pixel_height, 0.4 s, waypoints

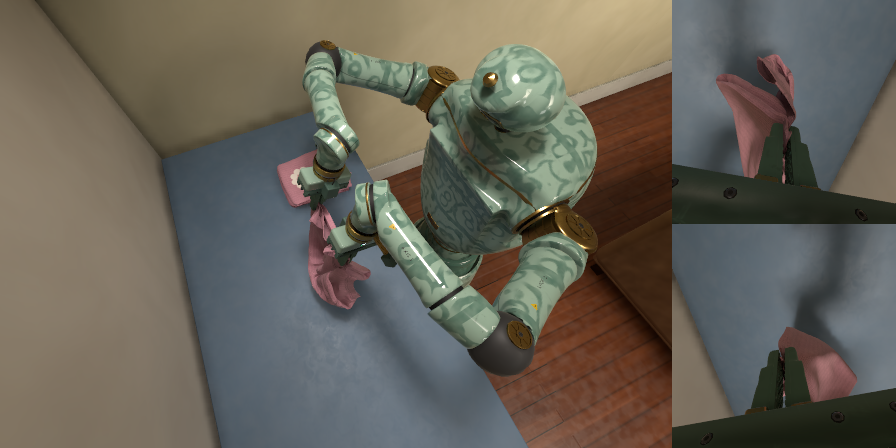R -64 681 408, -26 96 -13, 86 29 42, 5. L 6 682 261, -25 96 -13, -86 -29 -42, 5. Base. Camera 971, -2 89 46, 100 2 0

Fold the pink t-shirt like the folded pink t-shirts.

R319210247496502507501 L346263246496502508495 B500500500
